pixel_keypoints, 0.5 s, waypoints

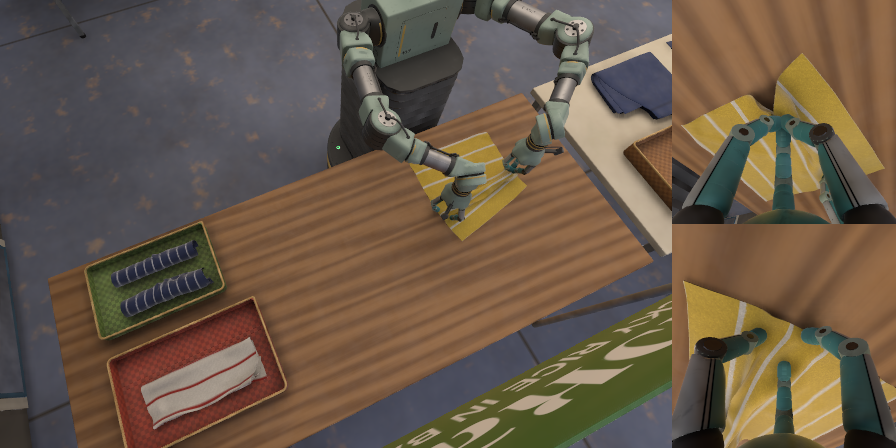R 375 -50 1301, -1 37 93, -46 -82 33, 46, tips 0 -31 147, 27 16 147, -27 16 147. L 597 -185 1300, 0 37 93, 46 82 -33, 0, tips 0 3 147, 3 -7 147, -7 -5 143. Base. Camera 1203, 1 -37 -93

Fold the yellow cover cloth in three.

R619454503614487504604467502t500505500i496497500m505497500 L692388500678423498673411502t500481488i479517482m515509490 B500500500
